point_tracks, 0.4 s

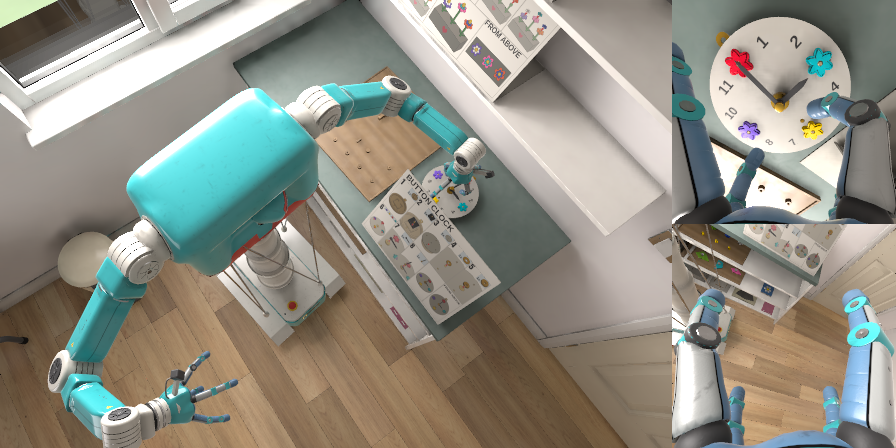R -272 367 1047, 65 -14 75, 34 93 -12, 126, tips 0 -73 123, 72 0 123, 0 72 123, -72 0 123. L 396 -136 1545, 4 32 95, 53 80 -29, 60, tips 0 36 118, 96 0 109, 0 -38 120, -96 0 109. Base. Camera 2346, 1 -32 -95
0: (165.5, 408.9, 0.957)
1: (204.6, 354.3, 1.056)
2: (224.4, 417.5, 1.038)
3: (0.000, -0.073, 0.123)
4: (0.072, 0.000, 0.123)
5: (0.000, 0.072, 0.123)
6: (-0.072, 0.000, 0.123)
10: (461.7, 166.4, 1.432)
11: (461.2, 191.4, 1.534)
12: (446.7, 172.9, 1.557)
13: (0.000, 0.036, 0.118)
14: (0.096, 0.000, 0.109)
15: (0.000, -0.038, 0.120)
16: (-0.096, 0.000, 0.109)
base: (0.000, 0.000, 0.000)

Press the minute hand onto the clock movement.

0: (165.3, 408.8, 0.957)
1: (204.3, 354.2, 1.056)
2: (224.1, 417.3, 1.038)
10: (448.4, 153.6, 1.368)
11: (460.6, 180.7, 1.455)
12: (443.4, 161.1, 1.495)
13: (0.000, 0.041, 0.123)
15: (0.000, -0.042, 0.122)
